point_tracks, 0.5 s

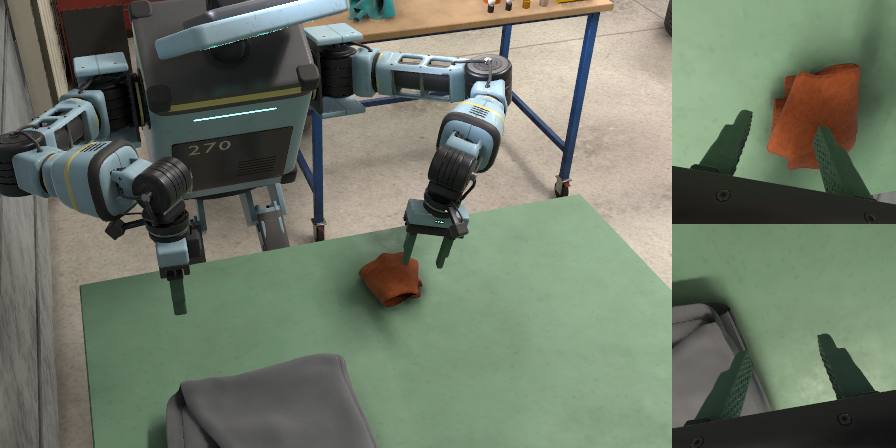R -262 118 1415, 2 86 51, -24 -49 84, 61. L 169 68 1646, -19 81 56, -98 -12 -17, 58. Base. Camera 1091, 0 -81 -59
0: (168.4, 232.6, 1.353)
1: (179.3, 308.2, 1.381)
2: (175.3, 280.8, 1.449)
10: (438.4, 207.4, 1.579)
11: (402.9, 255.8, 1.640)
12: (441.5, 260.2, 1.653)
base: (0.000, 0.000, 0.000)

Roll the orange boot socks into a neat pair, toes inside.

0: (168.7, 233.1, 1.354)
1: (179.6, 308.6, 1.381)
2: (175.5, 281.2, 1.449)
10: (422.8, 204.7, 1.579)
11: (394.6, 255.6, 1.644)
12: (433.9, 256.0, 1.652)
